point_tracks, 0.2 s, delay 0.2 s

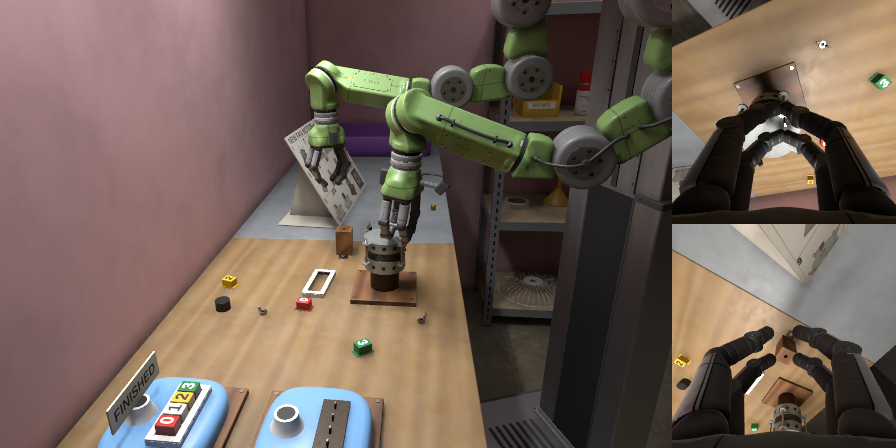R -19 -118 1339, 4 93 38, 92 -18 34, 20, tips 18 -18 146, 18 18 147, -18 18 146, -18 -18 146. L 127 23 1046, -5 91 42, -47 35 -81, 0, tips 19 2 145, 18 -9 146, -18 -3 146, -18 5 144. Base. Camera 563, -4 -93 -37
0: (325.8, 133.1, 1.294)
1: (320.7, 179.4, 1.332)
2: (334.7, 177.2, 1.346)
3: (0.018, -0.018, 0.146)
4: (0.018, 0.018, 0.147)
5: (-0.018, 0.018, 0.146)
6: (-0.018, -0.018, 0.146)
10: (402.9, 179.4, 0.996)
11: (394.9, 236.1, 1.038)
12: (398.5, 232.5, 1.054)
13: (0.019, 0.002, 0.145)
14: (0.018, -0.009, 0.146)
15: (-0.018, -0.003, 0.146)
16: (-0.018, 0.005, 0.144)
base: (0.000, 0.000, 0.000)

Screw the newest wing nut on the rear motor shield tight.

0: (325.9, 133.1, 1.294)
1: (320.8, 179.3, 1.332)
2: (334.9, 177.1, 1.346)
10: (401.3, 179.1, 0.994)
11: (394.9, 233.2, 1.049)
12: (404.4, 232.4, 1.050)
13: (0.018, -0.037, 0.109)
14: (0.018, 0.044, 0.090)
15: (-0.018, 0.049, 0.086)
16: (-0.018, -0.044, 0.090)
